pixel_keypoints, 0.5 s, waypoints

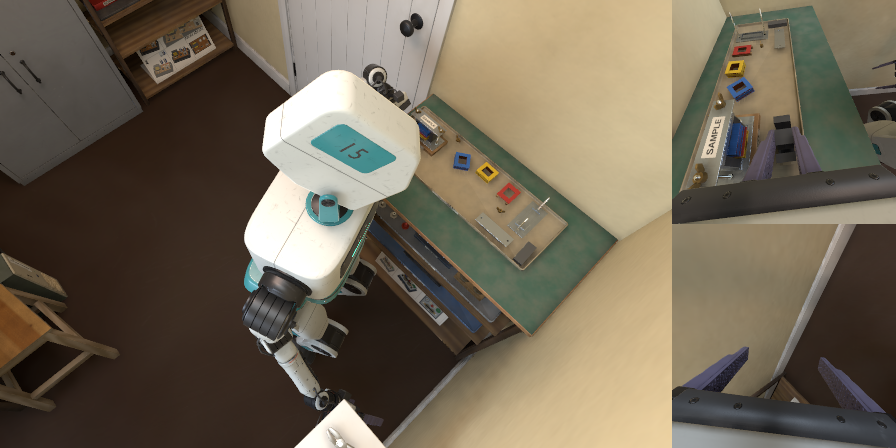R 99 651 1491, 62 45 64, -66 -16 74, 128. L 234 -256 1418, 46 72 52, -70 65 -30, 30. Base. Camera 2038, 0 -41 -91

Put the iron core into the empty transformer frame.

R507769500 L556329482567382484574370482 B500500500
